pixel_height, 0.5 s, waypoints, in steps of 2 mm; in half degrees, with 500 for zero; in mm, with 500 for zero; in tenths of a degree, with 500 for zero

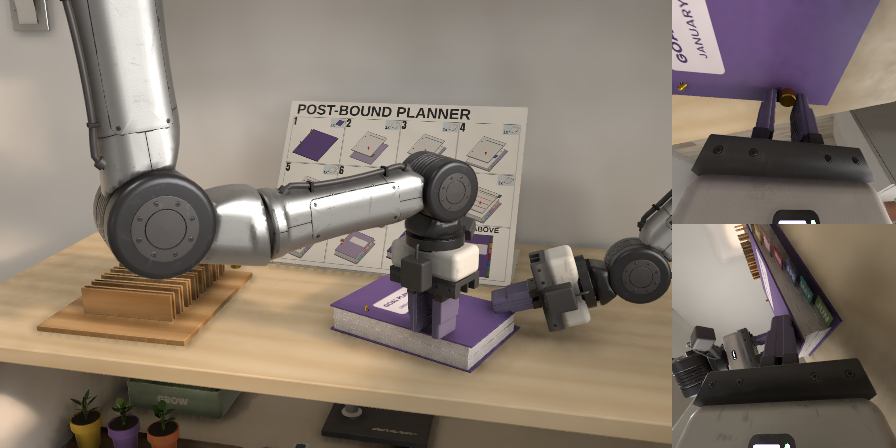R 217 377 869, -92 32 20, 31 95 -7, 0. L 115 370 792, 1 100 0, 75 0 -66, 21. Base. Camera 1184, 0 29 96, 100 1 0

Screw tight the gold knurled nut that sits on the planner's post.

R501301403500500499500 L445315407500489501499 B500500500
